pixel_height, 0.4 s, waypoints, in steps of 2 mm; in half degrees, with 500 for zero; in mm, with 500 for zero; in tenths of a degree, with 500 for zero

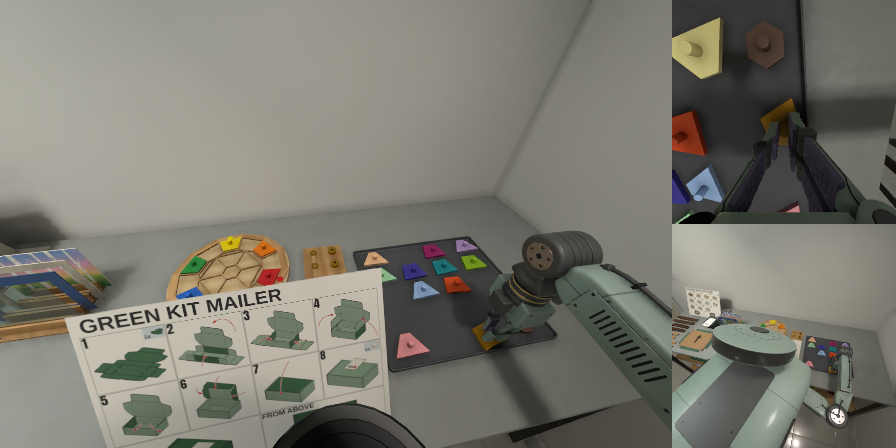R 345 515 251, 0 100 0, 6 0 -100, 10. Base. Camera 1348, 0 64 77, 100 0 0

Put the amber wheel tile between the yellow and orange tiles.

R497318439500512500490 B500500500
